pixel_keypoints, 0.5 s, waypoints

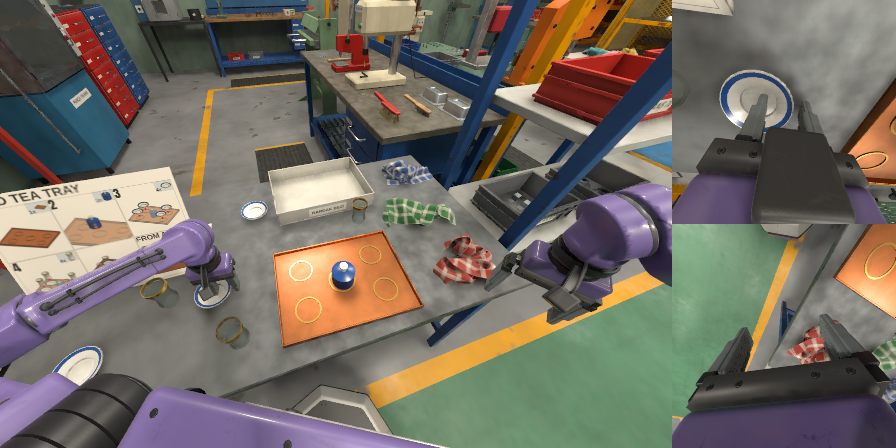R 347 139 419, 0 67 74, -80 -44 40, 94. L -303 174 618, 0 67 74, 97 -17 16, 45. Base. Head 10 48. Camera 1396, 0 -67 -74

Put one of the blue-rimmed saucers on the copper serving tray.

R732557500 L373558505401589503380596505 B500500500
